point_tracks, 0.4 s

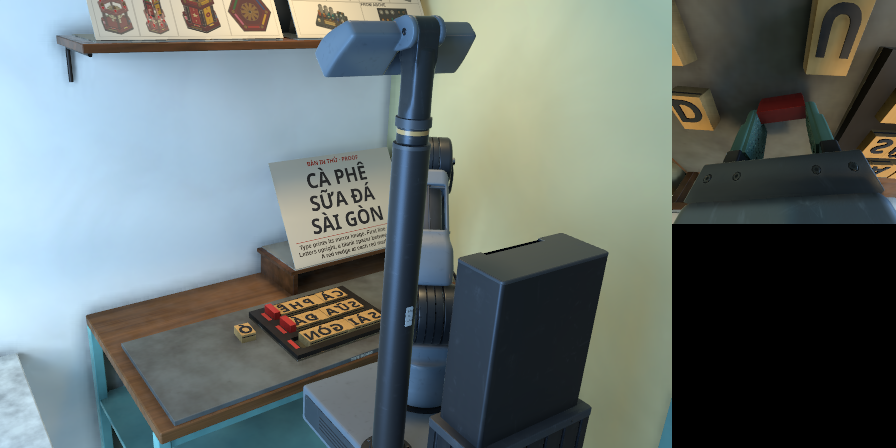R 178 189 1631, -3 93 35, -66 25 -71, 49. Base. Camera 790, 4 -94 -35
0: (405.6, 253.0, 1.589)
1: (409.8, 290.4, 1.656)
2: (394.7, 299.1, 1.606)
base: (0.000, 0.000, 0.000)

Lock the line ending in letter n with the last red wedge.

0: (406.1, 239.2, 1.572)
1: (409.2, 278.1, 1.636)
2: (396.2, 285.5, 1.593)
